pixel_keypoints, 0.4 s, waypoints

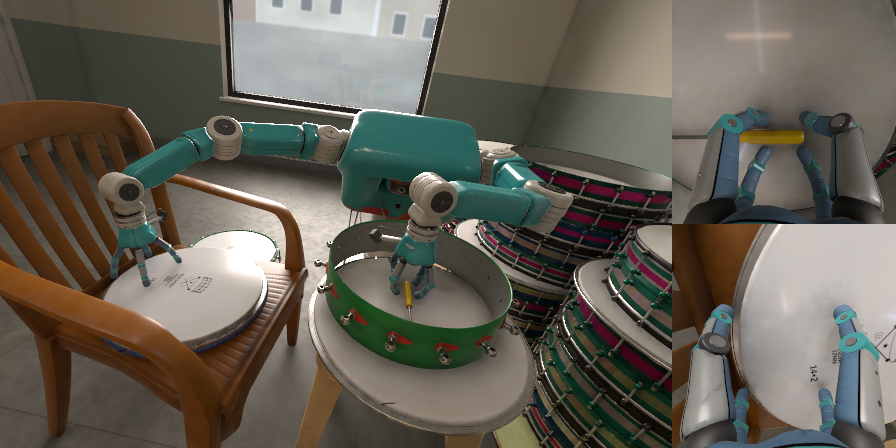R -490 111 781, -1 89 45, 46 41 -79, 126, tips 0 -73 123, 72 0 123, 0 72 123, -72 0 123. L 154 133 655, -11 88 46, -59 -44 68, 48, tips 0 31 123, 30 0 123, 0 -30 123, -30 0 123. Camera 959, 11 -88 -46

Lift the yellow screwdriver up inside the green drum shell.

R298503502 L582521501556577504582606497t500500500i500500500m500500500r500500500
